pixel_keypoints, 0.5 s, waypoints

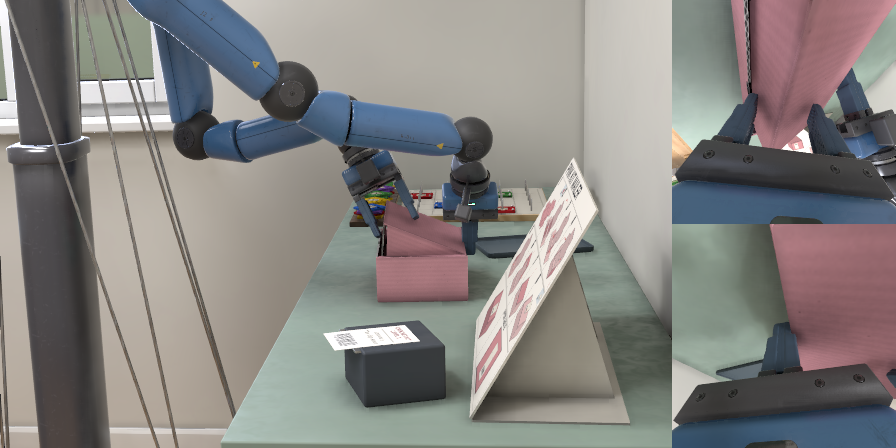R 240 38 1986, 6 81 58, -100 3 7, 0. L 106 -4 1988, 42 89 -20, 88 -45 -15, 64. Base. Camera 517, -4 -98 -20

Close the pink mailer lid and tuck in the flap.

R633448500639530500625530500 L519422502576484501526528503 B500500500
